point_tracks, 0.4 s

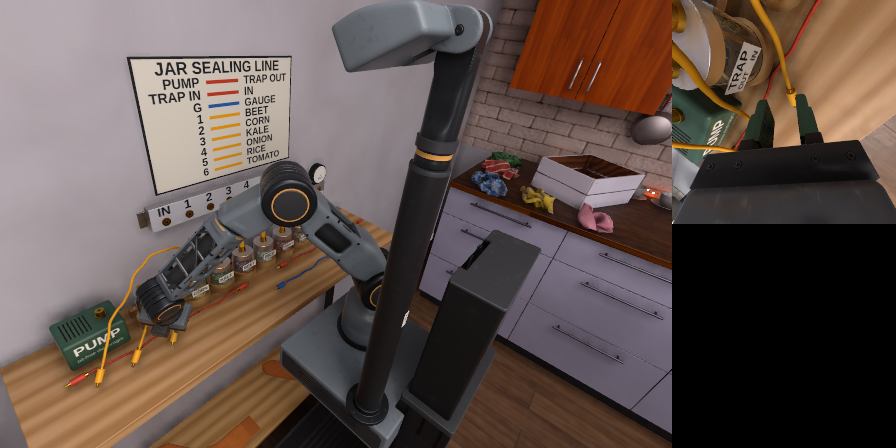R -409 243 822, -30 50 81, 95 24 21, 30. Base. Camera 757, 10 -84 -53
0: (163.7, 307.2, 0.725)
1: (158.5, 319.9, 0.817)
2: (179.6, 323.5, 0.827)
base: (0.000, 0.000, 0.000)

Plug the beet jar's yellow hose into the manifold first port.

0: (173.8, 311.7, 0.764)
1: (162.8, 327.9, 0.845)
2: (183.8, 329.1, 0.861)
